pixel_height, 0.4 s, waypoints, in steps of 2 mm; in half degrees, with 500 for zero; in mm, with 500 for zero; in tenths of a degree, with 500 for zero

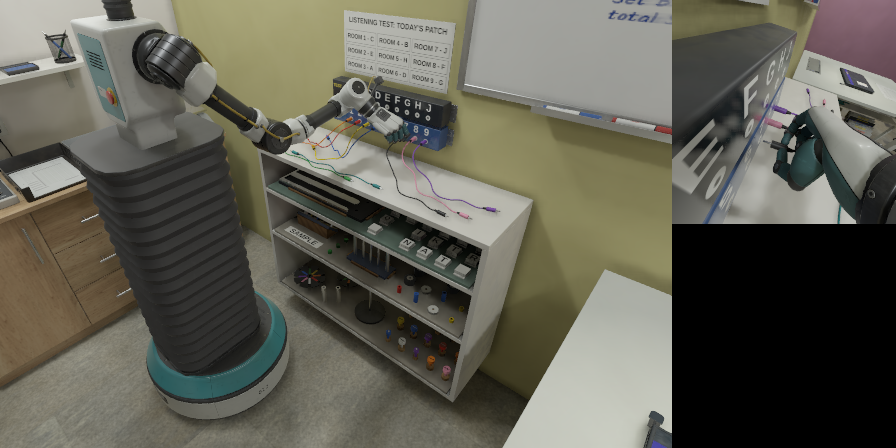R 193 593 1291, 34 91 21, 71 -10 -70, 1, tips 19 34 107, 19 55 109, 7 45 62, -11 43 55, -23 42 50. Base. Camera 1549, -2 58 81, 100 3 0

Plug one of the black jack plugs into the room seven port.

R399140478500500500499t501509495i501490494m500500500r500500500l500500500 B500500500
